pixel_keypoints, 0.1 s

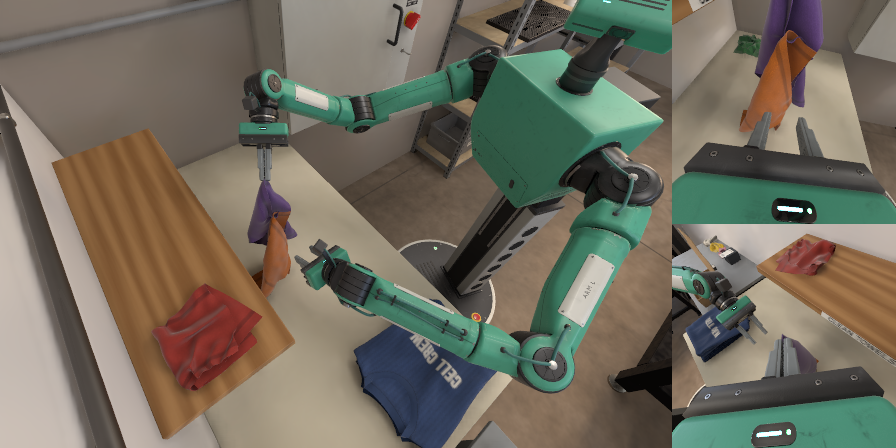R -170 -116 759, 1 100 4, -100 1 -8, 2. L -78 82 834, -58 -23 78, 76 -51 42, 38. Base. Camera 1776, 5 -58 -81

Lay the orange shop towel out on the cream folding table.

R428352500432427500426427500 L499552509476525501461546497 B500500500
